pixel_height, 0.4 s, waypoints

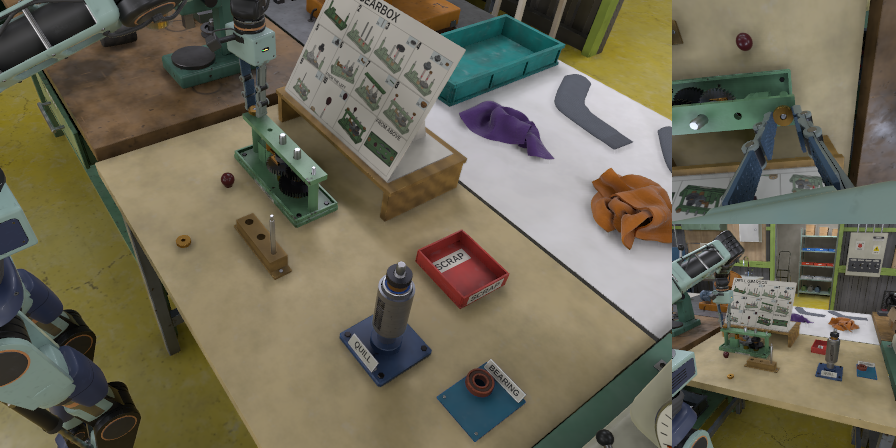R -151 683 1055, 1 100 0, -70 0 71, 27. Base. Camera 826, 3 71 70, 100 -5 0

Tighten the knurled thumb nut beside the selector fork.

R254104143500601501473 B500500500
